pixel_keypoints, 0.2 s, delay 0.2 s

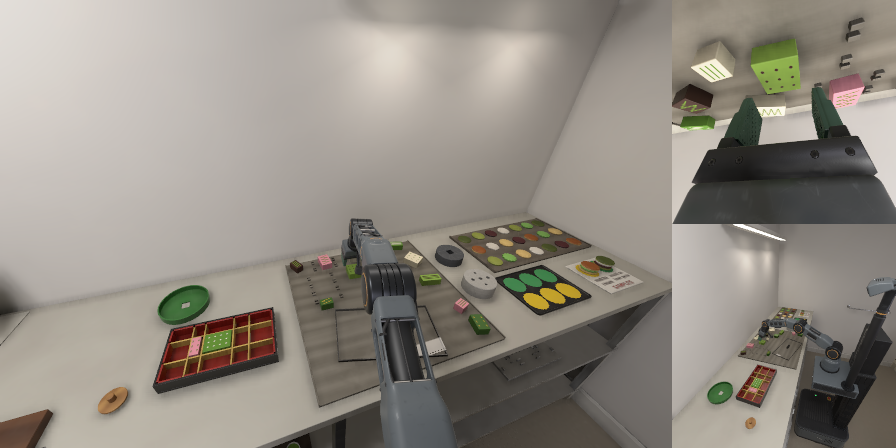R 66 135 970, -8 63 77, -98 11 -19, 63. Base. Head -18 31. Camera 691, 0 -86 -51

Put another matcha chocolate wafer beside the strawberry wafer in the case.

R521534517524558515507561517 B500500500
